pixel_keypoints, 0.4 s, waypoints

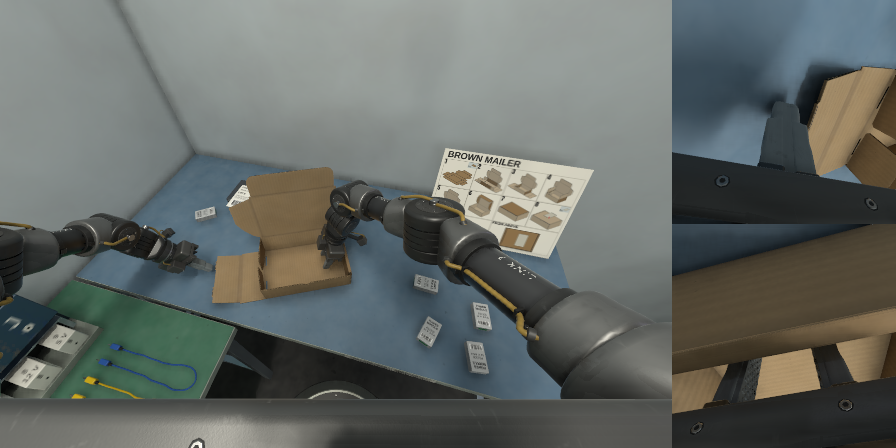R -35 117 844, -25 63 73, 18 77 -61, 40. L -415 140 821, 53 44 72, 83 -45 -33, 0. Base. Head 0 52. Camera 752, 0 -62 -79

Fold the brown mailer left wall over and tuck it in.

R497523513487540515491568509 L341543510382558500379562503 B500500500
